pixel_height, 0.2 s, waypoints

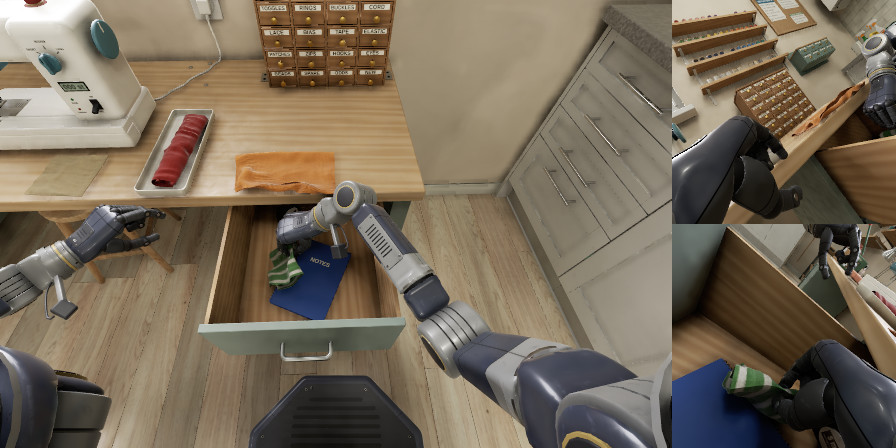R -108 641 360, -17 99 -1, -98 -17 -2, 0, tips 15 39 123, 17 54 124, 7 45 62, -10 43 56, -22 42 51. L -378 516 352, 48 67 57, -43 74 -51, 22, tips 15 -21 124, 15 -73 125, 7 -44 74, -10 -40 66, -21 -39 59. Base. Head 0 55. Camera 744, 0 82 57, 100 0 0

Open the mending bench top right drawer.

R294253095t502516494i503485494m500500501r500500500l501499500 L155225228500500500499t500499500i500500500m500500499r500500500l499500499 B500500499
